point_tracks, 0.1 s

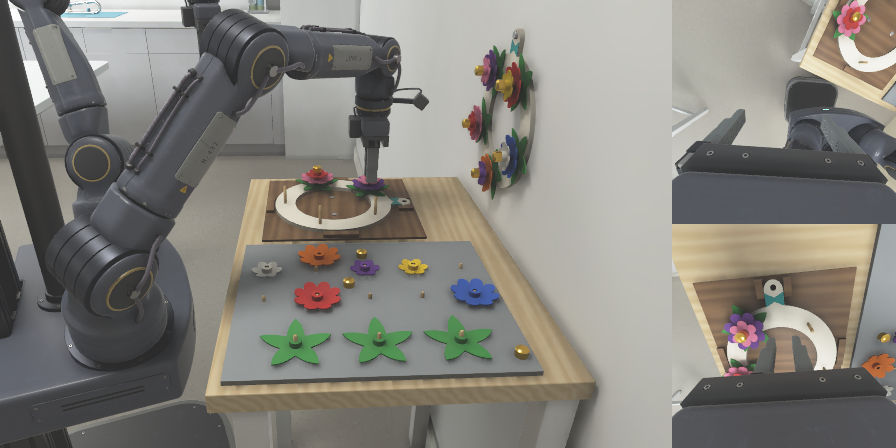R 68 -100 1036, -1 88 47, 6 47 -88, 23. L -265 -335 1108, -1 89 46, 37 44 -82, 110. Base. Camera 473, 1 -89 -47
0: (372.3, 112.2, 0.980)
1: (368.4, 168.1, 1.055)
2: (371.0, 176.5, 1.017)
10: (202.8, 1.7, 1.052)
11: (214.2, 69.5, 1.054)
12: (203.7, 57.9, 1.161)
base: (0.000, 0.000, 0.000)

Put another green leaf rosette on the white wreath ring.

0: (374.0, 119.5, 0.932)
1: (369.7, 177.6, 1.007)
2: (372.5, 186.7, 0.969)
